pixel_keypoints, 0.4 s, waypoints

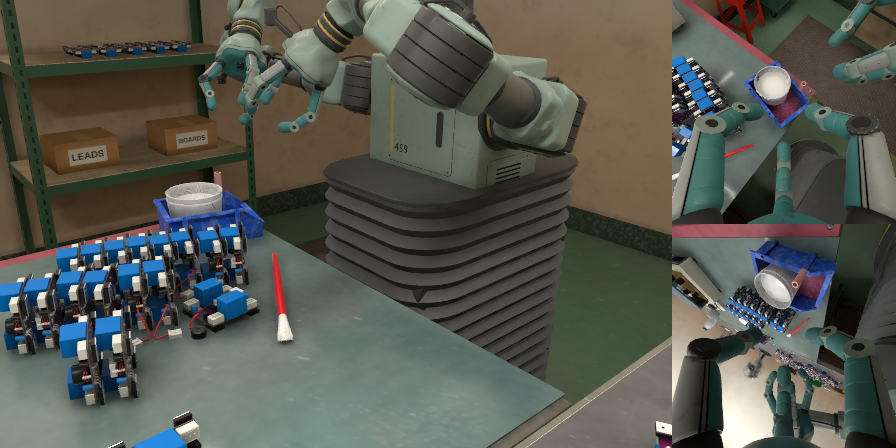R -186 -214 1108, -8 91 -42, 99 13 8, 56, tips 0 -36 146, 31 18 146, -31 18 146. L -110 -187 994, -64 62 44, -16 -68 72, 55, tips 0 36 147, 30 -18 147, -31 -18 146. Camera 410, 0 -93 -36

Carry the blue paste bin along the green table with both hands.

R410324530378398531422407531t500500500i500500500m500500500 L479342538432395537437438535t500500500i500500500m500500500
